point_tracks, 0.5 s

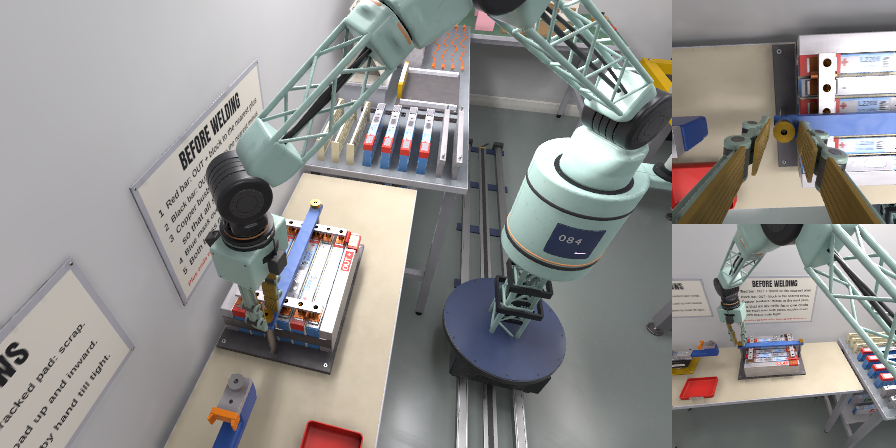R -149 185 839, 0 71 70, 41 -64 65, 39. Camera 904, 0 -72 -70
0: (257.0, 275.2, 0.755)
1: (257.0, 321.5, 0.820)
2: (271.8, 299.8, 0.859)

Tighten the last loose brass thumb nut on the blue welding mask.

0: (257.1, 275.1, 0.756)
1: (266.0, 322.4, 0.819)
2: (263.4, 299.0, 0.860)
